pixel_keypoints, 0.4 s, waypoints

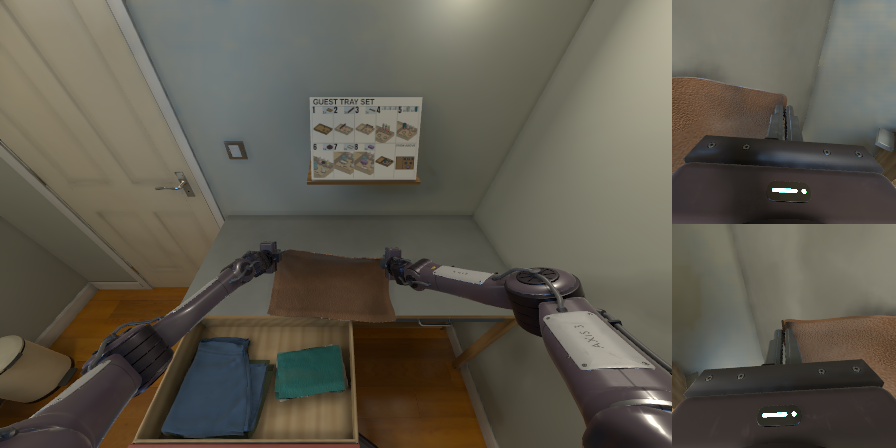R 203 138 910, -5 -6 100, 0 100 6, 4. L -239 116 918, 8 -6 99, 0 -100 -6, 3. Base. Head 0 43. Camera 1653, 0 -73 -69

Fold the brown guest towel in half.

R558563511549550510548553509 L431553517442542515442546515 B500500500
